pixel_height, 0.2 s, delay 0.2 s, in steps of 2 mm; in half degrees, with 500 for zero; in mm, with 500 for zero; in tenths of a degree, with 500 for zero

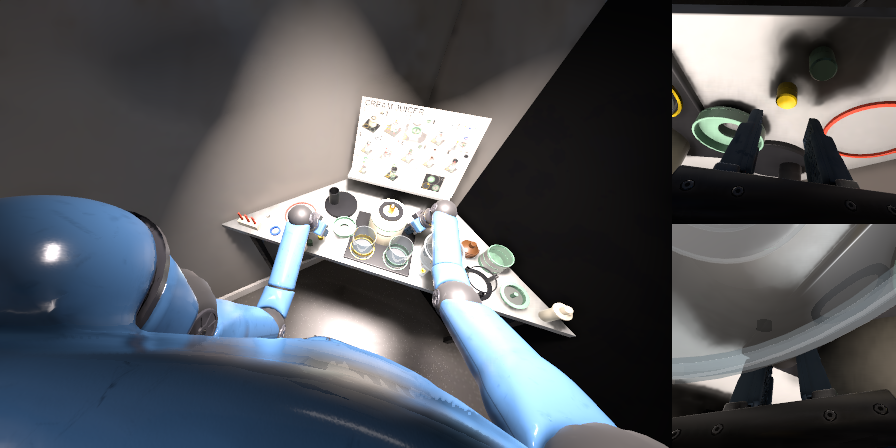R 315 797 504, -17 94 28, -86 0 -51, 27. L -64 764 479, 20 91 35, -88 0 48, 44. Base. Camera 1625, 0 83 55, 100 0 0

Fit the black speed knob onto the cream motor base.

R410228414500500500512 L319229430 B500500500
